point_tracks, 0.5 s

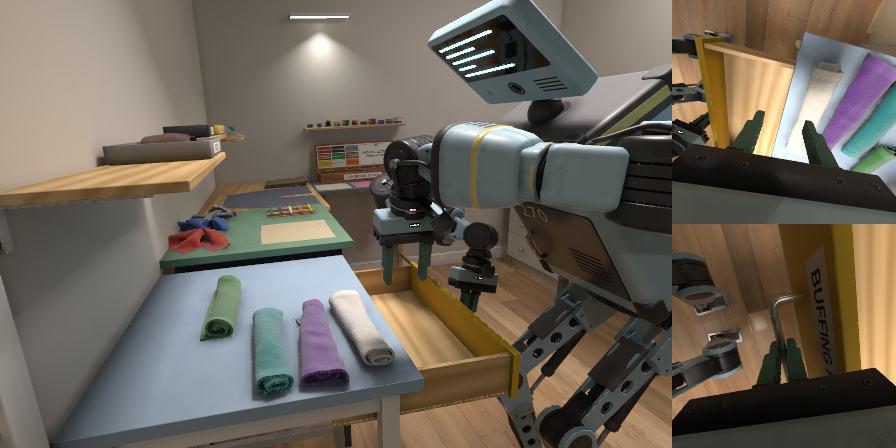R 330 237 990, -17 98 4, -96 -16 -23, 10. L 123 89 693, 1 91 41, -98 9 -17, 53. Base. Camera 1162, -5 -97 -25
0: (473.6, 269.8, 0.986)
1: (470.1, 316.7, 0.994)
2: (459.8, 315.6, 0.987)
10: (408.6, 210.7, 0.644)
11: (384.3, 275.6, 0.686)
12: (423.6, 271.0, 0.699)
base: (0.000, 0.000, 0.000)

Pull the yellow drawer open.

0: (478.7, 269.6, 0.989)
1: (475.5, 316.3, 0.997)
2: (466.8, 315.5, 0.991)
10: (408.8, 210.7, 0.644)
11: (384.4, 275.4, 0.687)
12: (423.8, 270.9, 0.699)
